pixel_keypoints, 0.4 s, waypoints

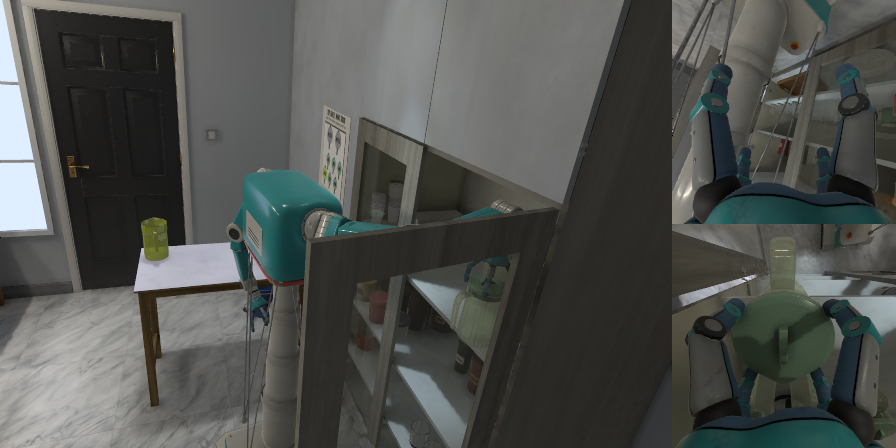R 436 173 1210, -9 92 38, 45 -30 84, 103, tips 0 -60 124, 59 0 123, 0 56 124, -57 0 124. L -328 470 2011, 46 87 -18, -22 31 93, 126, tips 0 73 123, 73 0 123, 0 -73 123, -73 0 123. Base. Camera 1911, 8 -92 -38

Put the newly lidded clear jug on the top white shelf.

R685532518673599523676576511t501512501i478497500m503480500r518497500 L420612500
